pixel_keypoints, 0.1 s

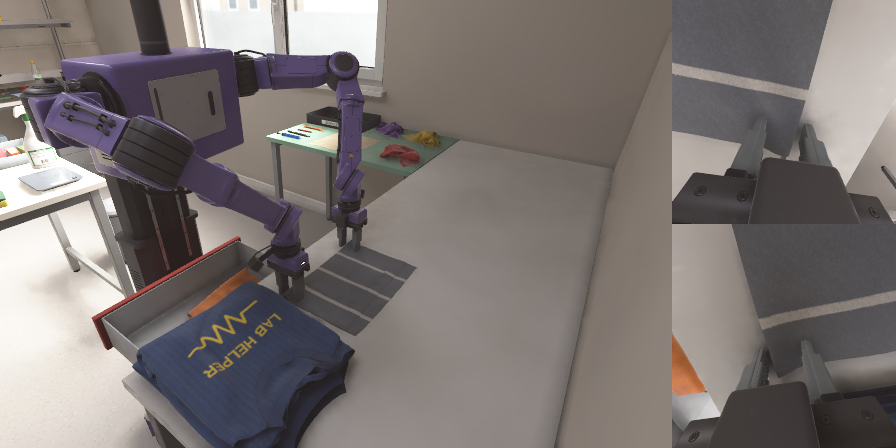R -112 171 940, 3 87 49, 81 26 -52, 40. L 41 61 1129, 3 87 49, -81 -27 52, 40. Base. Camera 1416, 0 -86 -50

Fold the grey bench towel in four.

R450542500447595498463606502 L512477500506525498520533502
